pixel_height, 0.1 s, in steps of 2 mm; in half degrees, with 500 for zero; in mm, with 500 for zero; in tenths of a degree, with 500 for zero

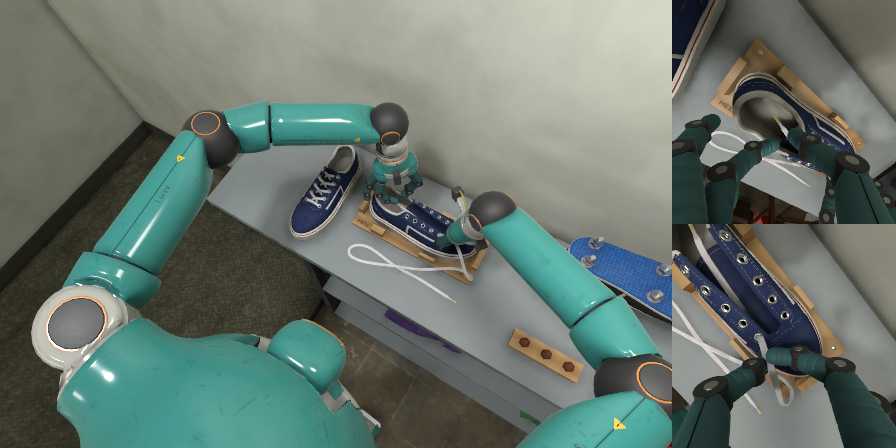R 177 827 344, -5 97 23, 94 -3 35, 15, tips 0 -17 146, 12 -8 133, -12 38 146. L 59 795 442, 12 99 -5, 99 -11 10, 37, tips 0 12 145, 12 -72 147, -12 -12 146. Base. Camera 1693, -9 90 42, 99 10 0

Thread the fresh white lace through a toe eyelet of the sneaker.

R456237433500500500499t500501499i500500500m500500500 L397192448506518500501t500500500i500500500m500500500 B500500500
